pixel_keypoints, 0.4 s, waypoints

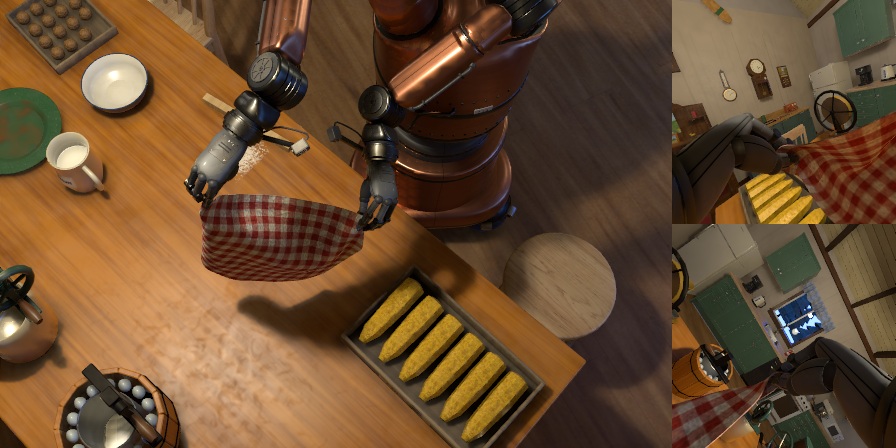R -202 -37 1231, -40 61 69, -48 50 -72, 0, tips 13 37 104, 18 42 106, 3 37 105, -11 38 102. L 48 0 1427, -38 84 39, -41 -53 74, 0, tips 12 -33 105, 19 -42 106, 3 -40 106, -11 -39 102. Camera 2418, -1 -39 -92

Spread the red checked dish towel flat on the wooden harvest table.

R366411535354499520347510515t501511496i499492497m500498499r500500500 L546412476527500482531509477t502487495i499507497m501504498r500499500
